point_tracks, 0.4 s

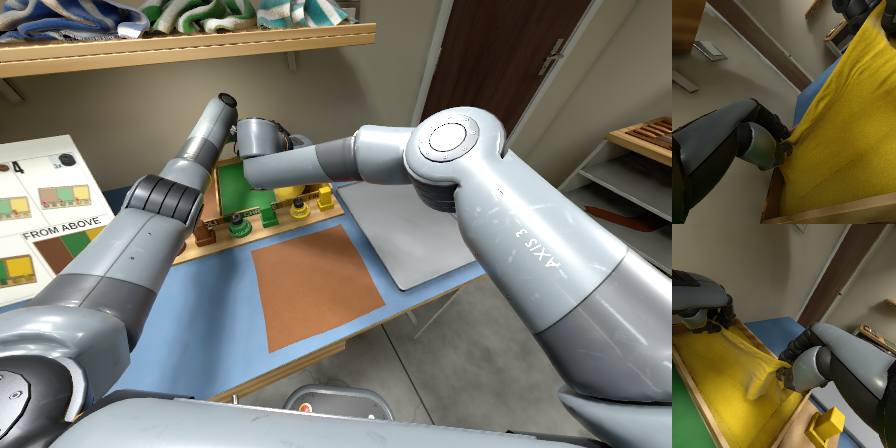R -106 -173 654, -4 38 92, 65 -69 32, 0, tips 18 45 121, 24 58 125, 6 52 123, -14 43 57. L -185 -264 786, 27 30 91, -75 67 0, 0, tips 19 -46 120, 25 -61 125, 6 -60 125, -13 -54 121. Base. Head 5 49. Camera 1297, 0 -66 -75
0: (293.3, 132.9, 0.543)
1: (296.2, 165.9, 0.651)
2: (301.0, 161.8, 0.657)
3: (0.018, 0.045, 0.121)
4: (0.024, 0.058, 0.125)
5: (0.006, 0.052, 0.123)
6: (-0.014, 0.043, 0.057)
10: (263.0, 123.7, 0.676)
11: (280.3, 149.7, 0.786)
12: (284.5, 145.9, 0.786)
13: (0.019, -0.046, 0.120)
14: (0.025, -0.061, 0.125)
15: (0.006, -0.060, 0.125)
16: (-0.013, -0.054, 0.121)
base: (0.000, 0.000, 0.000)
head: (0.082, 0.849)

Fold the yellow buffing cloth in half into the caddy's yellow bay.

0: (303.6, 135.4, 0.564)
1: (303.6, 168.5, 0.669)
2: (308.6, 164.9, 0.676)
3: (0.022, 0.073, 0.105)
4: (0.022, 0.036, 0.115)
5: (0.006, 0.039, 0.115)
6: (-0.013, 0.043, 0.057)
10: (269.4, 126.7, 0.687)
11: (285.1, 151.7, 0.797)
12: (289.3, 147.9, 0.797)
13: (0.022, -0.072, 0.105)
14: (0.023, -0.038, 0.115)
15: (0.006, -0.049, 0.120)
